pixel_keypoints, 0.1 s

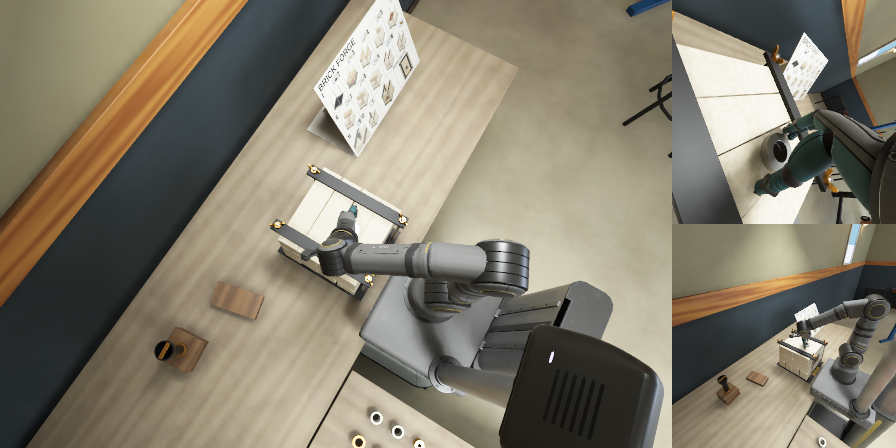R 32 17 1056, 16 28 95, 16 -95 25, 73, tips 12 -2 105, 17 85 106, 3 82 105. Base. Camera 1243, 0 -27 -96

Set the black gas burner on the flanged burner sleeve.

R505487497509537496514480499t500499500i501501500m500500500 B500500500
